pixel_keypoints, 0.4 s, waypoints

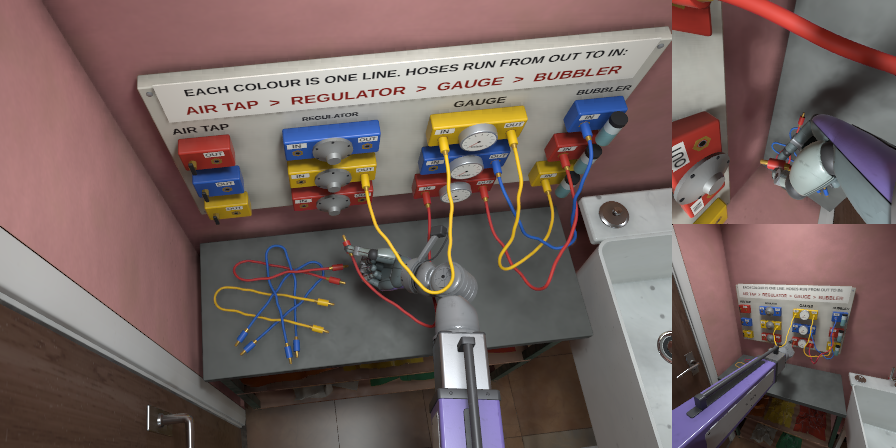R 32 51 1174, -94 -31 14, 9 19 98, 0, tips 13 36 122, 16 61 122, 7 33 70, -8 28 64, -17 31 56. Base. Camera 1277, 0 -40 -92

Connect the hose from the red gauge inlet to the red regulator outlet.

R577562480525511477523516477t503515495i502487496m500500500r500500499l501500501 B500500500
